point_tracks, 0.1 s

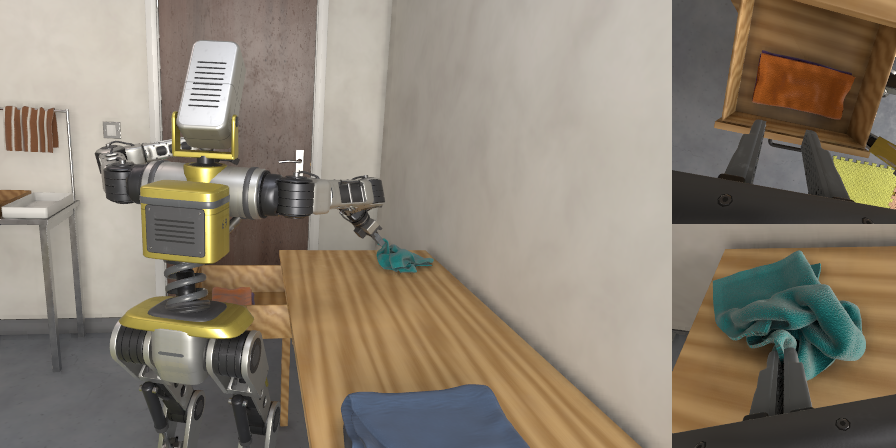R 160 65 1837, 56 63 54, 50 26 -83, 3. L -399 -70 1712, 14 95 27, 15 25 -96, 36. Base. Camera 1363, 5 -97 -24
0: (361.5, 220.0, 1.773)
1: (377.4, 240.0, 1.846)
2: (381.0, 241.8, 1.827)
10: (209.8, 167.5, 1.680)
11: (216.3, 204.1, 1.685)
12: (217.5, 200.7, 1.738)
base: (0.000, 0.000, 0.000)

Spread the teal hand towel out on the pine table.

0: (360.8, 210.3, 1.755)
1: (376.2, 230.9, 1.830)
2: (379.1, 233.0, 1.813)
10: (207.1, 166.0, 1.672)
11: (215.7, 202.4, 1.678)
12: (216.9, 199.0, 1.732)
